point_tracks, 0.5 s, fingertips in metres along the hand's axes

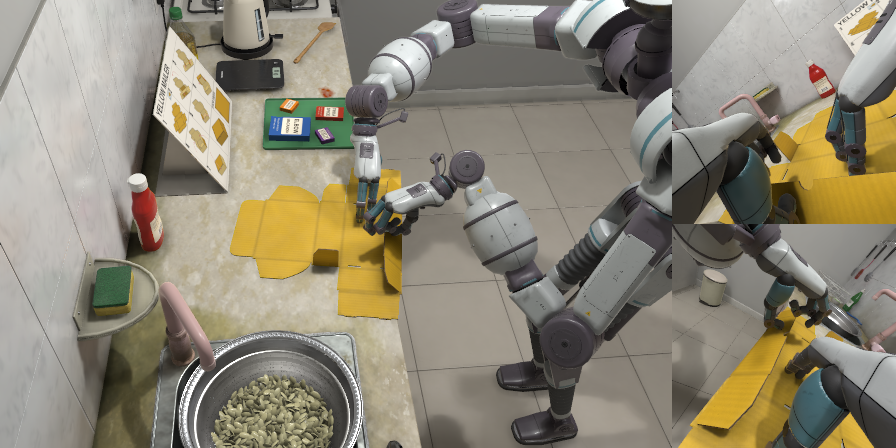R 83 -69 1751, -3 72 69, -8 69 -72, 119, tips 23 -13 152, 30 130 154, 5 134 154. L 113 26 1612, -40 77 50, 80 3 60, 31, tips 23 -23 135, 24 -94 138, 9 -55 92. Base. Camera 2112, 1 -70 -71
0: (369.5, 161.0, 1.668)
1: (367.9, 179.9, 1.801)
2: (365.3, 214.8, 1.701)
3 thumb: (0.023, -0.013, 0.152)
4 index: (0.030, 0.130, 0.154)
5 middle: (0.005, 0.134, 0.154)
10: (404.2, 194.6, 1.552)
11: (389.8, 233.8, 1.628)
12: (373.7, 233.4, 1.597)
13 thumb: (0.023, -0.023, 0.135)
14 index: (0.024, -0.094, 0.138)
15 middle: (0.009, -0.055, 0.092)
base: (0.000, 0.000, 0.000)

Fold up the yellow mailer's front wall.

0: (369.5, 164.7, 1.674)
1: (368.2, 181.9, 1.808)
2: (366.5, 217.9, 1.710)
3 thumb: (0.021, -0.015, 0.152)
5 middle: (0.009, 0.127, 0.156)
10: (411.1, 193.0, 1.501)
11: (399.9, 233.1, 1.581)
12: (381.3, 231.5, 1.560)
13 thumb: (0.025, -0.023, 0.136)
